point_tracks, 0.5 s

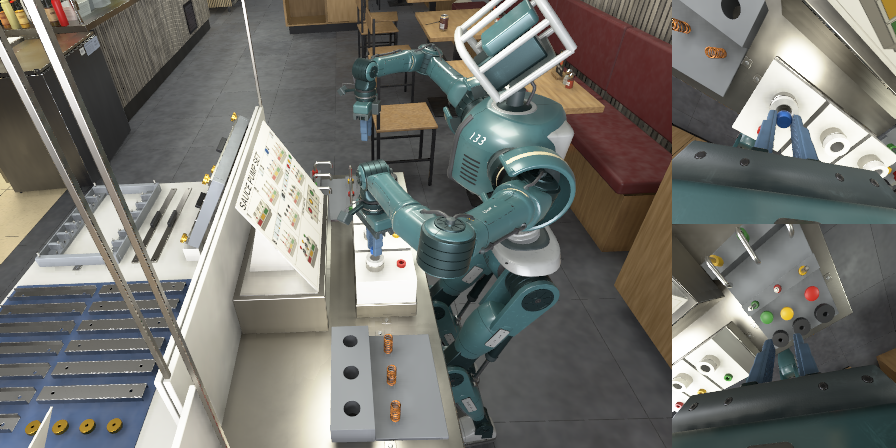R 98 -290 1432, 6 79 61, 34 -59 73, 27. L 96 58 1094, 7 79 61, -38 -54 75, 21. Base. Camera 913, -6 -79 -61
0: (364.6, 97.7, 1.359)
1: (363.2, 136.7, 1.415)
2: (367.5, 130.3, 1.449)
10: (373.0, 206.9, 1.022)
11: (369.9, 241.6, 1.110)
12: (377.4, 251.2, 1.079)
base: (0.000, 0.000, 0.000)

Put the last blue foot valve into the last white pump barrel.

0: (364.7, 97.7, 1.359)
1: (363.2, 136.7, 1.415)
2: (367.5, 130.2, 1.449)
10: (373.2, 207.9, 1.024)
11: (372.0, 244.8, 1.104)
12: (375.6, 249.5, 1.089)
